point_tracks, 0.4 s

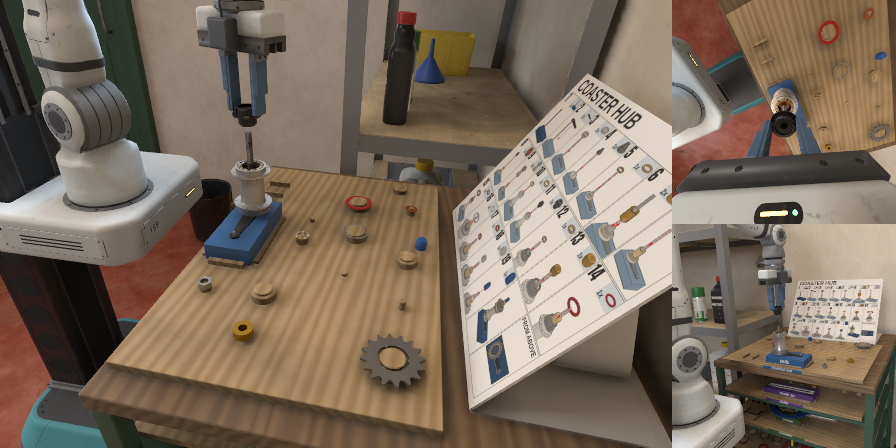R -128 -172 586, -4 85 52, 88 28 -39, 34. Camera 1241, 4 -85 -52
0: (238.4, 8.3, 0.523)
1: (230.8, 99.7, 0.597)
2: (260.5, 106.0, 0.576)

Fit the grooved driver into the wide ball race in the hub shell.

0: (238.3, 13.0, 0.526)
1: (232.0, 103.8, 0.598)
2: (258.9, 109.7, 0.579)
